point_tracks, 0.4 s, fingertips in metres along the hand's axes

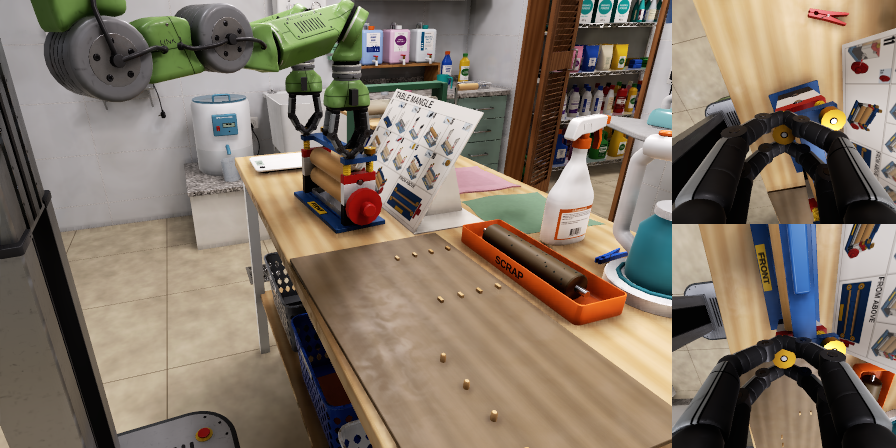R 24 -160 989, 2 91 41, 95 -13 27, 0, tips 19 -5 145, 18 2 145, -18 5 147, -18 -6 146. L -80 -251 1198, 2 92 40, 100 -6 8, 0, tips 19 3 145, 18 -4 147, -18 -2 145, -18 4 146. Base. Camera 443, -1 -91 -40
0: (345.8, 92.6, 0.940)
1: (341.7, 149.8, 0.986)
2: (350.4, 149.0, 0.992)
3 thumb: (0.019, -0.005, 0.145)
4 index: (0.018, 0.002, 0.145)
5 middle: (-0.018, 0.005, 0.147)
6 ring: (-0.018, -0.006, 0.146)
10: (302.6, 80.5, 1.150)
11: (308.5, 127.7, 1.198)
12: (300.9, 128.0, 1.197)
13 thumb: (0.019, 0.003, 0.145)
14 index: (0.018, -0.004, 0.147)
15 middle: (-0.018, -0.002, 0.145)
16 ring: (-0.018, 0.004, 0.146)
base: (0.000, 0.000, 0.000)

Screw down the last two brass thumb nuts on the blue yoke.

0: (346.2, 92.6, 0.939)
1: (342.6, 148.9, 0.993)
2: (350.3, 150.1, 0.982)
3 thumb: (0.019, 0.002, 0.142)
4 index: (0.018, -0.007, 0.140)
5 middle: (-0.018, -0.008, 0.140)
6 ring: (-0.018, 0.004, 0.141)
10: (302.7, 80.5, 1.151)
11: (307.0, 128.4, 1.192)
12: (302.0, 127.3, 1.205)
13 thumb: (0.018, -0.003, 0.142)
14 index: (0.018, 0.009, 0.140)
15 middle: (-0.018, 0.007, 0.140)
16 ring: (-0.018, -0.008, 0.140)
